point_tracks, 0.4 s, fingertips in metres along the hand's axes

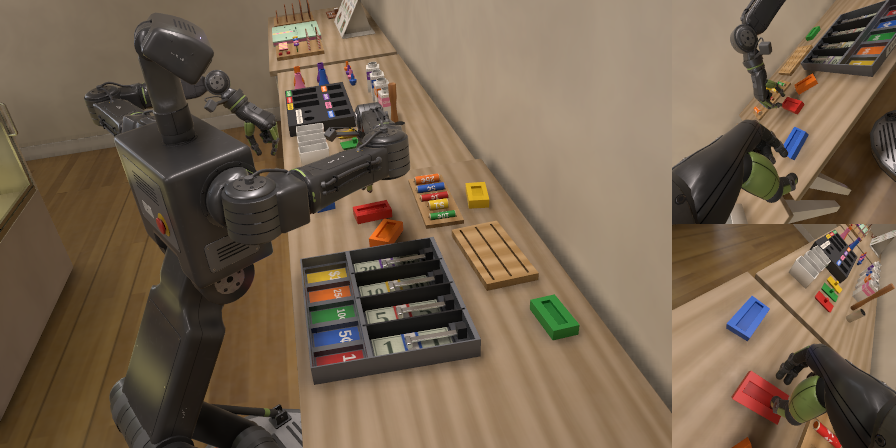R 86 -103 1577, 18 94 29, -16 -26 95, 24, tips 15 27 124, 24 67 125, 6 67 126, -9 40 66, -21 39 59. L -195 -203 1617, 13 84 53, -96 -3 28, 14, tips 15 -26 124, 16 -68 125, 6 -43 74, -10 -41 66, -21 -39 60. Base. Camera 847, -12 -84 -53
0: (359.4, 141.6, 1.543)
1: (368.4, 186.6, 1.556)
2: (365.0, 183.3, 1.599)
3 thumb: (0.015, 0.027, 0.124)
4 index: (0.024, 0.067, 0.125)
5 middle: (0.006, 0.067, 0.126)
6 ring: (-0.009, 0.040, 0.066)
7 little: (-0.021, 0.039, 0.059)
10: (256.4, 109.3, 1.554)
11: (259.2, 150.0, 1.622)
12: (270.7, 150.0, 1.612)
13 thumb: (0.015, -0.026, 0.124)
14 index: (0.016, -0.068, 0.125)
15 middle: (0.006, -0.043, 0.074)
16 ring: (-0.010, -0.041, 0.066)
17 little: (-0.021, -0.039, 0.060)
base: (0.000, 0.000, 0.000)

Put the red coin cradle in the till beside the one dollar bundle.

0: (361.3, 158.2, 1.567)
1: (370.1, 202.4, 1.581)
2: (366.8, 198.8, 1.623)
4 index: (0.024, 0.066, 0.125)
10: (256.5, 109.4, 1.554)
11: (259.2, 150.1, 1.622)
12: (270.7, 150.1, 1.612)
14 index: (0.015, -0.067, 0.125)
15 middle: (0.006, -0.044, 0.074)
